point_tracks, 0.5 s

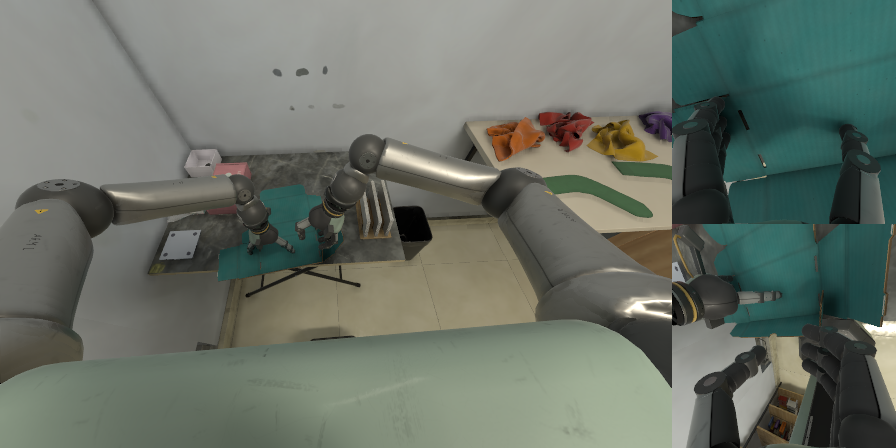R -68 39 658, -41 52 75, 91 17 38, 40, tips 0 -30 145, 23 29 147, 0 28 146, -23 28 146. L -235 89 819, -1 53 85, 100 9 -5, 126, tips 0 76 145, 23 -73 147, 0 -74 146, -23 -73 147. Camera 752, 0 -55 -84
0: (327.4, 213.8, 0.568)
1: (302.0, 234.8, 0.647)
2: (321.3, 237.9, 0.670)
3: (0.000, -0.030, 0.145)
4: (0.023, 0.029, 0.147)
5: (0.000, 0.028, 0.146)
6: (-0.023, 0.028, 0.146)
10: (261.7, 230.7, 0.718)
11: (290.3, 249.1, 0.815)
12: (251.1, 245.4, 0.823)
13: (0.000, 0.076, 0.145)
14: (0.023, -0.073, 0.147)
15: (0.000, -0.074, 0.146)
16: (-0.023, -0.073, 0.147)

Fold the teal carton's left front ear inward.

0: (326.8, 213.8, 0.569)
1: (295.3, 233.8, 0.641)
2: (326.4, 238.7, 0.677)
3: (0.000, -0.050, 0.145)
4: (0.023, 0.048, 0.147)
5: (0.000, 0.048, 0.146)
6: (-0.023, 0.048, 0.147)
10: (253.1, 220.7, 0.656)
11: (281.7, 241.3, 0.754)
12: (247.5, 238.5, 0.761)
13: (0.000, 0.059, 0.145)
14: (0.023, -0.055, 0.147)
15: (0.000, -0.054, 0.147)
16: (-0.023, -0.055, 0.147)
